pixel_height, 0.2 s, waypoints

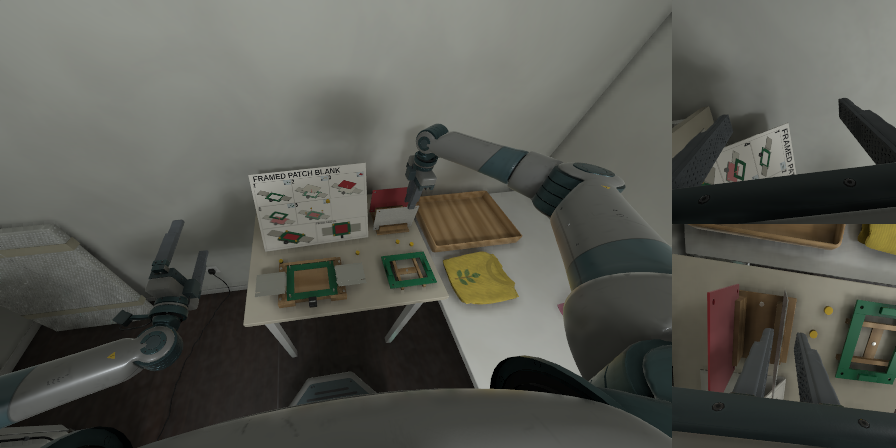R 278 617 604, 0 100 -1, 13 -1 -99, 26. L -387 506 351, -15 0 99, 0 -100 0, 128. Base. Head -8 51. Camera 857, 0 78 63, 100 0 0

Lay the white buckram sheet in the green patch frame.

R407206215500500500500 L190240351 B500500500
